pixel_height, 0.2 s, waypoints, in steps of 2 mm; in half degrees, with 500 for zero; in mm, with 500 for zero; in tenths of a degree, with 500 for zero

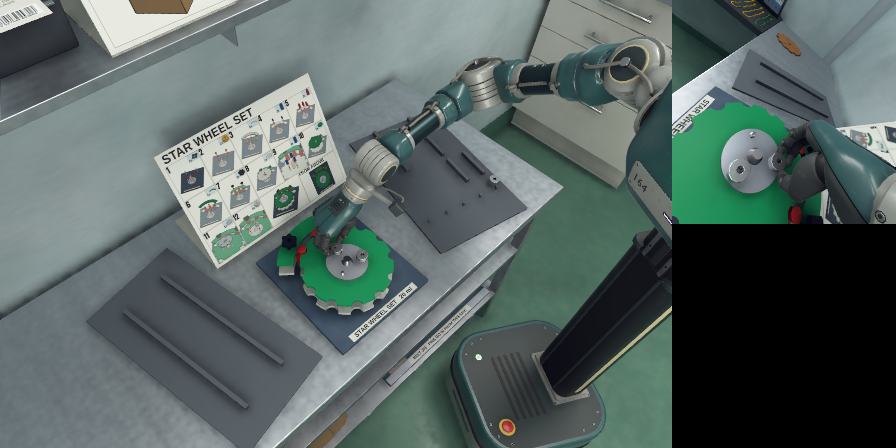R 4 947 641, -1 100 1, -83 0 -55, 13, tips 8 33 122, 23 67 124, 6 55 120, -10 43 56, -22 42 51. Base. Camera 1812, 0 80 59, 100 -1 0

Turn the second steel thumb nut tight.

R336246432500499500522t505488502i500508501m501518505r500499502l500499504 B500500501
